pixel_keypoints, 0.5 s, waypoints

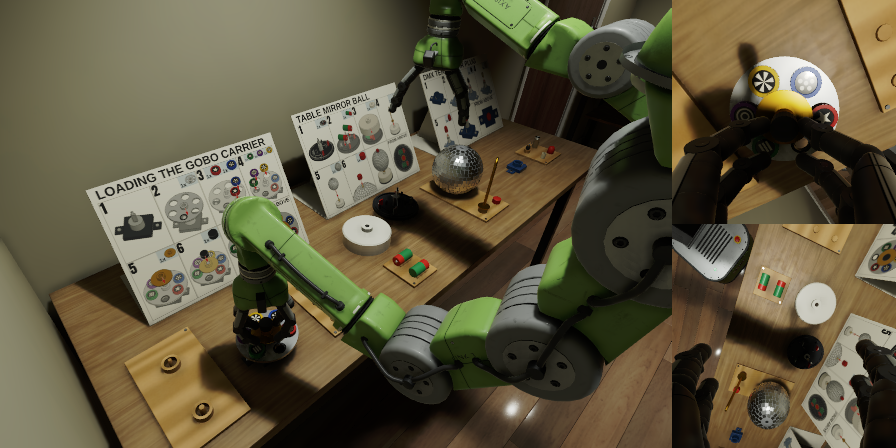R 196 -241 864, -3 80 60, -91 -27 31, 126, tips 18 -74 147, 18 74 147, -18 74 147, -18 -74 147. L -130 198 764, -2 79 61, 98 -10 16, 23, tips 19 19 147, 18 -20 147, -18 -20 147, -18 19 147. Base. Camera 699, 2 -79 -61

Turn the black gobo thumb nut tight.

R602240500 L420589500432657493420654507t500485493i500522490m500520492r500480491 B500500500
